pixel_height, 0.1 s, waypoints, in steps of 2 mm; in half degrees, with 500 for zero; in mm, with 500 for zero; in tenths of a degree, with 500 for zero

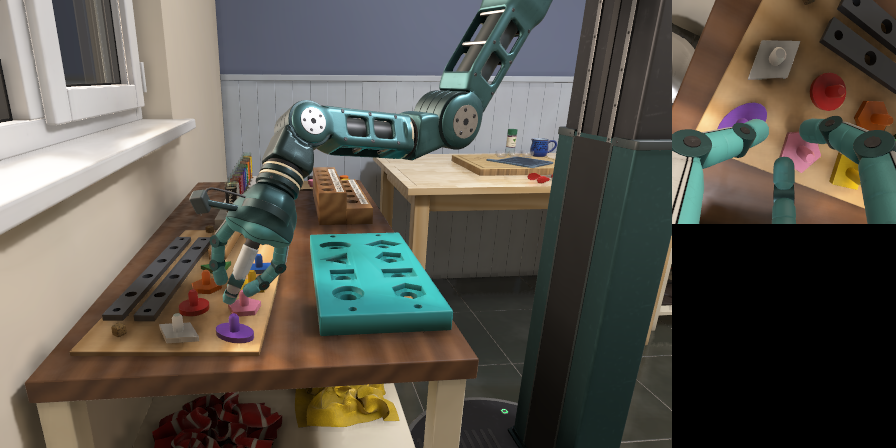R -143 285 596, -41 91 6, 1 -6 100, 31, tips 0 -23 153, 20 12 152, -20 12 152. Base. Camera 1154, 0 31 95, 100 -1 0

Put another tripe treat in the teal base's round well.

R204286435502501507501t500500500i501500500m501500500 B500500500
